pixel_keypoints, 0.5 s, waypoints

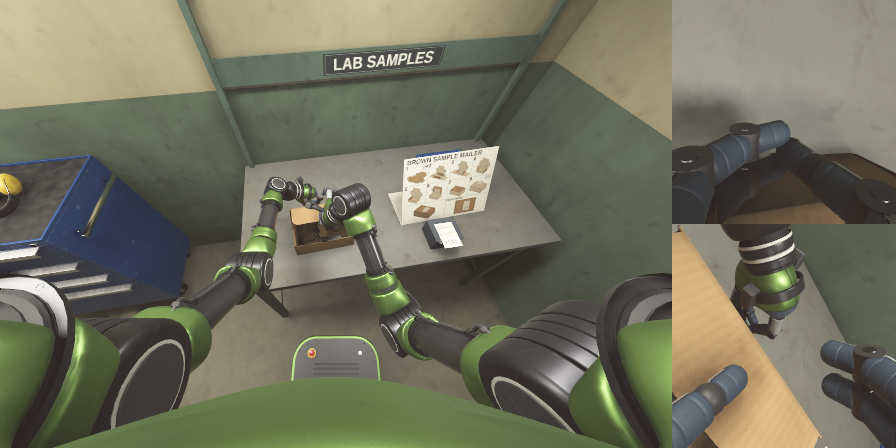R -40 -71 773, -24 -35 90, 32 -91 -27, 46, tips 0 -32 146, 12 31 147, -12 31 147. L -89 -93 1009, 30 25 92, 91 -35 -20, 0, tips 0 4 145, 12 -5 146, -12 -4 146. Base. Head 0 58. Camera 891, 0 -53 -85

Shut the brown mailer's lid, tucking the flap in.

R496489543485492539491463544t500500500i500500500m500499500 L468456501482469500477473503t500499500i500503499m500502499 B500500500 E502500
